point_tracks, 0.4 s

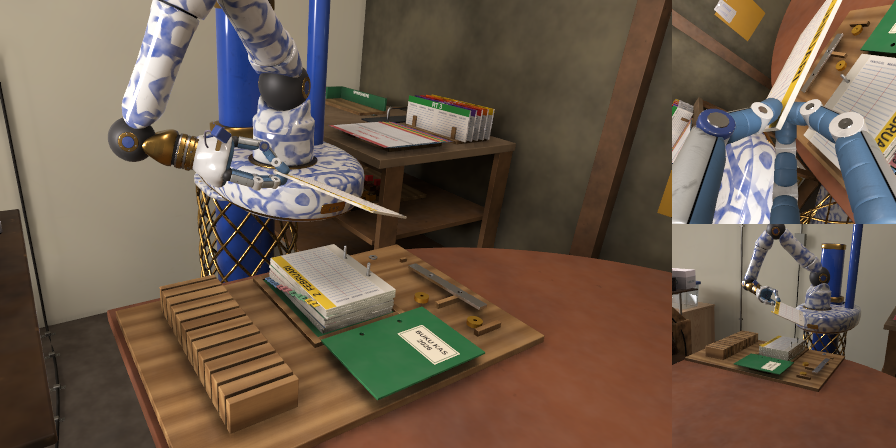R -100 -87 891, 94 21 25, -25 96 11, 0, tips 0 -10 147, 5 5 145, -5 5 145. Base. Camera 524, 6 -92 -39
0: (211.3, 157.7, 0.861)
1: (280.4, 168.9, 0.890)
2: (277.8, 179.8, 0.892)
3: (0.000, -0.010, 0.147)
4: (0.005, 0.005, 0.145)
5: (-0.005, 0.005, 0.145)
base: (0.000, 0.000, 0.000)

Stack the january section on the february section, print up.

0: (214.0, 207.9, 0.957)
1: (275.6, 200.5, 0.937)
2: (275.5, 224.9, 0.952)
3: (0.000, 0.016, 0.130)
4: (-0.021, -0.012, 0.122)
5: (0.022, -0.012, 0.122)
